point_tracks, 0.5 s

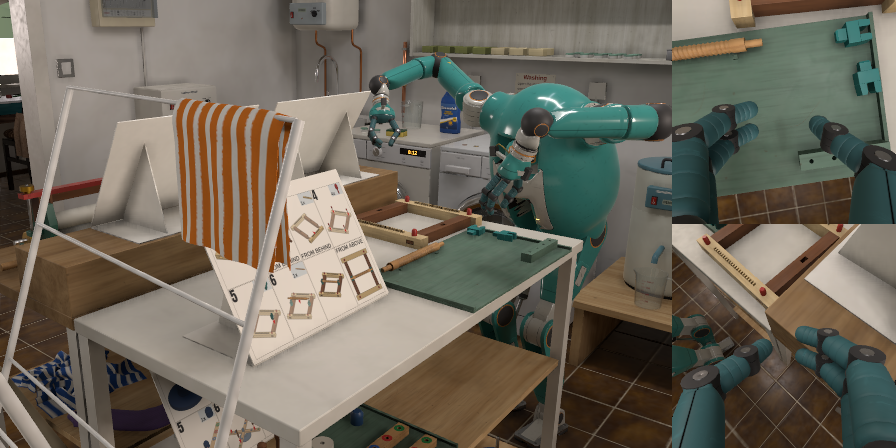R 165 -276 2267, 6 91 -42, -100 2 -9, 20, tips 0 -19 145, 12 18 146, -12 18 146. L 401 -47 1676, -26 79 56, 78 -17 60, 46, tips 0 32 145, 12 -31 146, -12 -31 146. Base. Camera 577, 0 -96 -29
0: (380.9, 111.6, 2.317)
1: (389.9, 141.3, 2.269)
2: (378.1, 141.4, 2.265)
3: (0.000, -0.019, 0.145)
4: (0.012, 0.018, 0.146)
5: (-0.012, 0.018, 0.146)
10: (515.5, 163.9, 1.609)
11: (504.0, 202.0, 1.696)
12: (487.2, 206.1, 1.656)
13: (0.000, 0.032, 0.145)
14: (0.012, -0.031, 0.146)
15: (-0.012, -0.031, 0.146)
base: (0.000, 0.000, 0.000)

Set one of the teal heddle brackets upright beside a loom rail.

0: (380.9, 111.7, 2.317)
1: (389.9, 141.4, 2.269)
2: (378.1, 141.5, 2.265)
10: (494.0, 154.6, 1.706)
11: (500.4, 197.8, 1.760)
12: (476.1, 198.6, 1.751)
